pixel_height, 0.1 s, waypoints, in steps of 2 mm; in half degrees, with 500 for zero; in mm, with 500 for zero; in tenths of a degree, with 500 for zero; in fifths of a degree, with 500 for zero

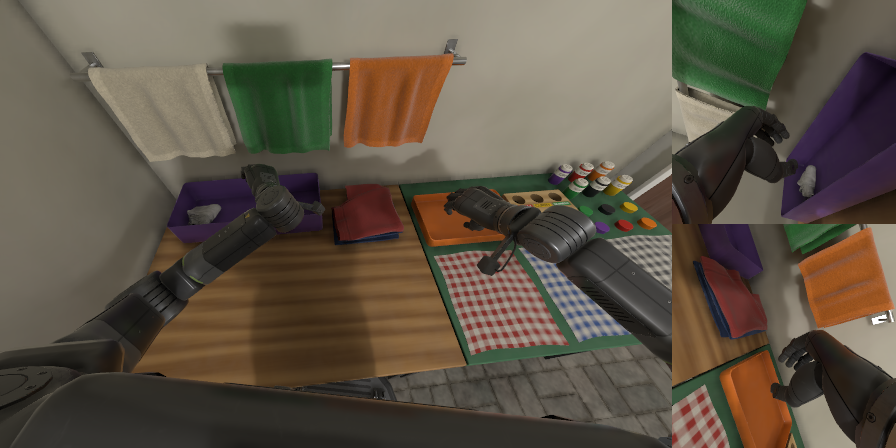R 310 458 368, 21 87 44, -63 -23 75, 35, tips 15 22 124, 21 72 125, 4 71 125, -13 72 122, -28 75 110. L -213 452 460, -57 75 33, 6 44 -90, 35, tips 15 -22 124, 21 -71 125, 4 -72 125, -12 -73 121, -27 -75 109. Base. Head 5 52. Camera 1419, 0 80 61, 100 0 0

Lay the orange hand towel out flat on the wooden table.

R457212484509485479501t500500500i500499499m500500500r500500500l500500500 L268187488488523523501t500500500i500500500m500500500r500500500l500500501 B500500500 E502495
